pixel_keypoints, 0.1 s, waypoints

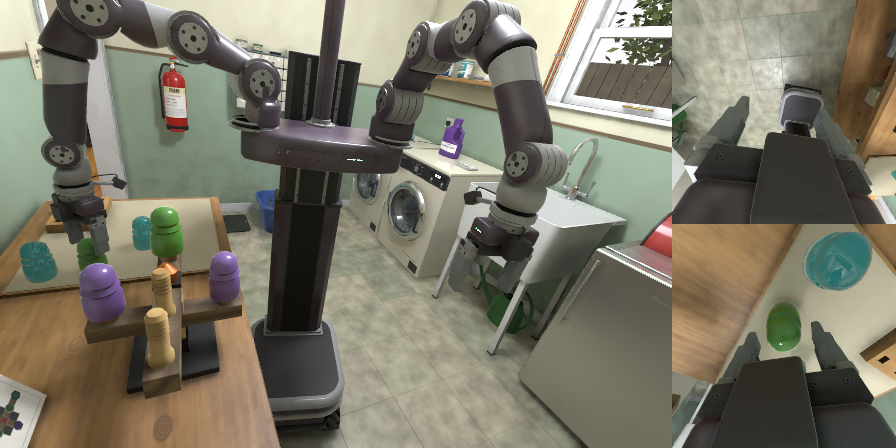R -587 45 735, -14 88 45, -92 -28 26, 75. L 266 108 568, -15 88 45, -98 -6 -21, 94. Base. Camera 1351, 15 -88 -45

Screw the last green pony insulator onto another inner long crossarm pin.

R246481525270556526245539523 L669500500 B500500500
